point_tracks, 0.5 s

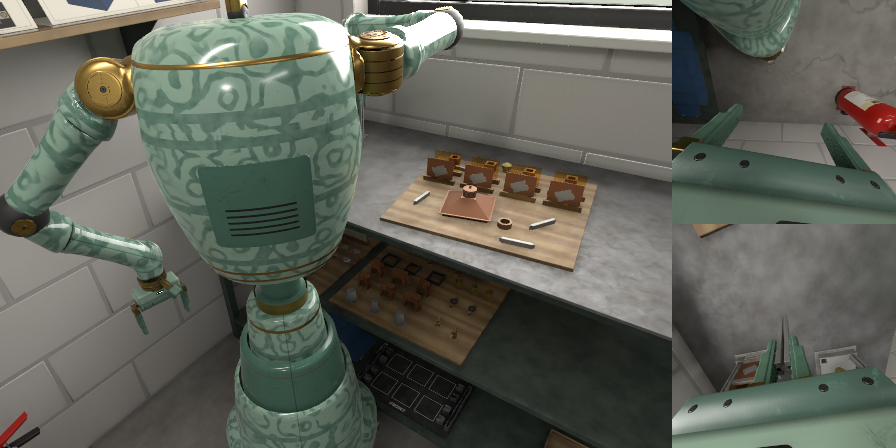R 74 -367 1377, 7 84 54, -58 47 -66, 16. L -460 254 1226, 5 84 54, -74 39 -54, 110. Base. Camera 1497, -6 -84 -54
0: (357.8, 61.8, 1.312)
1: (362.5, 100.7, 1.389)
2: (356.1, 104.2, 1.365)
10: (153.6, 282.9, 1.160)
11: (142.0, 329.3, 1.190)
12: (187.3, 304.9, 1.261)
base: (0.000, 0.000, 0.000)

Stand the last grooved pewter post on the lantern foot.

0: (314.9, 62.5, 1.332)
1: (320.4, 101.6, 1.403)
2: (316.4, 103.5, 1.390)
10: (153.5, 283.0, 1.160)
11: (141.9, 329.4, 1.190)
12: (187.2, 305.0, 1.261)
